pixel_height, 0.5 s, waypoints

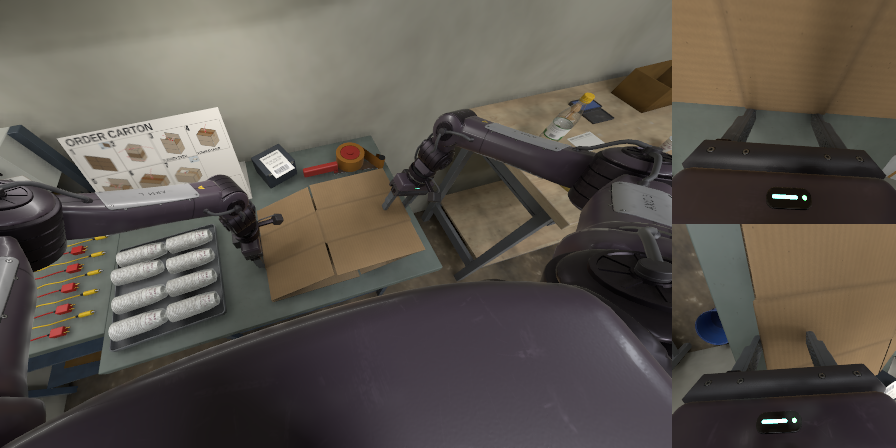R 186 632 428, -29 95 -9, -91 -31 -27, 62. L -241 701 300, -3 100 -1, 29 -1 -96, 80. Base. Head -17 60. Camera 713, 0 87 49, 100 0 0

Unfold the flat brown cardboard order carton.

R385195146497499511498 L258250015501500497501 B500500500
